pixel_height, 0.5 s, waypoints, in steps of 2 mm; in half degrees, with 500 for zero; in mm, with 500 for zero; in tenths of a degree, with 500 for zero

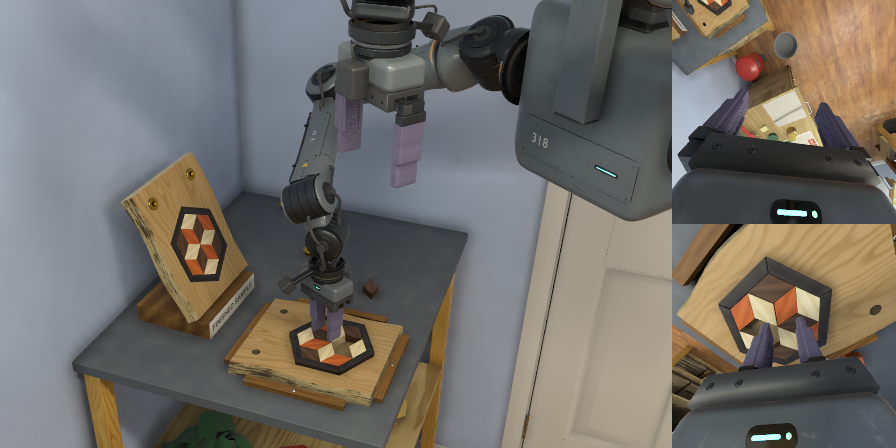R -1 927 1194, 0 100 0, -69 0 72, 34. L 51 367 785, 0 100 0, 55 0 -84, 94. Base. Camera 1839, 1 50 86, 100 -2 0

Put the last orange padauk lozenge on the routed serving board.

R326276454500461500510 L374156736 B500500500
